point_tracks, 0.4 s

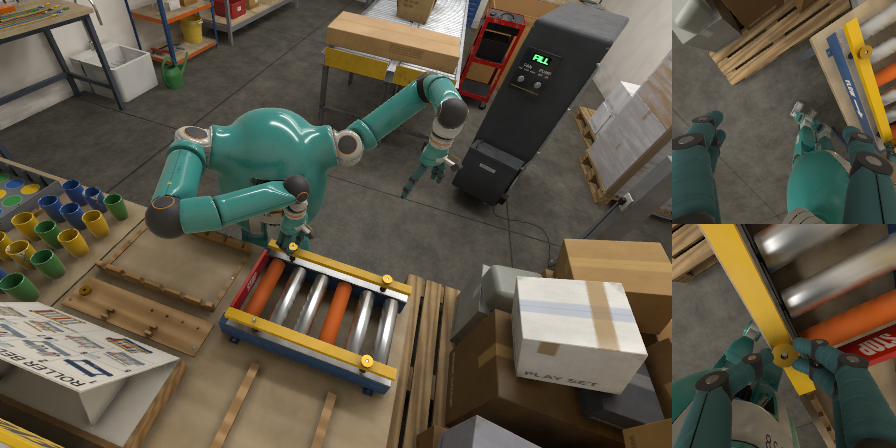R -133 67 985, -14 67 73, -65 50 -58, 19, tips 0 -19 145, 12 17 146, -12 16 145. L 257 -116 955, -13 67 73, -78 39 -49, 126, tips 0 75 145, 12 -74 147, -12 -74 147. Base. Camera 930, 12 -67 -73
0: (293.7, 218.3, 0.897)
1: (296.6, 241.3, 0.996)
2: (287.6, 248.0, 0.974)
3: (0.000, -0.019, 0.145)
4: (0.012, 0.017, 0.146)
5: (-0.012, 0.016, 0.145)
10: (434.8, 151.1, 0.866)
11: (404.3, 192.9, 0.919)
12: (435.7, 176.6, 0.990)
13: (0.000, 0.075, 0.145)
14: (0.012, -0.074, 0.147)
15: (-0.012, -0.074, 0.147)
base: (0.000, 0.000, 0.000)

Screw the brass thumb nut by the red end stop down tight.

0: (293.8, 218.3, 0.896)
1: (296.0, 245.4, 0.983)
2: (288.4, 244.1, 0.983)
3: (0.000, 0.001, 0.137)
4: (0.012, 0.001, 0.139)
5: (-0.012, 0.004, 0.140)
10: (434.9, 151.3, 0.866)
11: (404.3, 193.0, 0.919)
12: (435.8, 176.7, 0.990)
